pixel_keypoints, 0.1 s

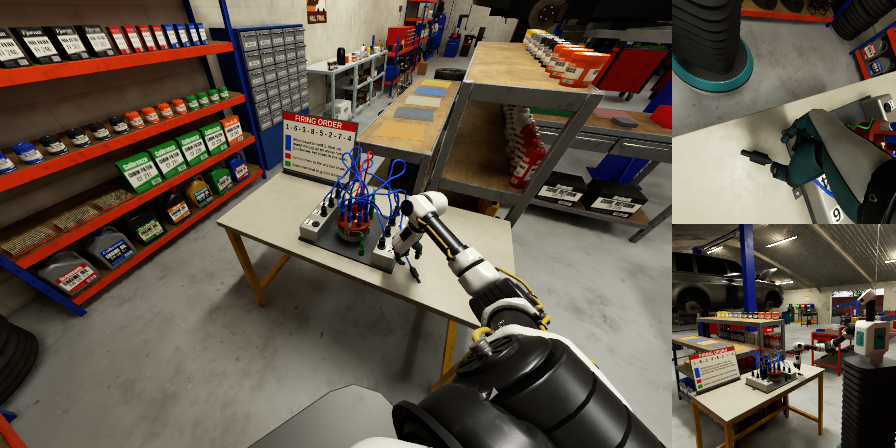R 253 122 798, 38 63 67, -90 41 13, 21, tips 15 22 124, 15 72 125, 6 44 74, -10 40 66, -22 39 60. Base. Head -30 42. Camera 724, 0 -74 -67

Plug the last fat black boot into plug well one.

R565523509579549507565558508t500500500i500500500m500500499r500500499l501499500 B500500500
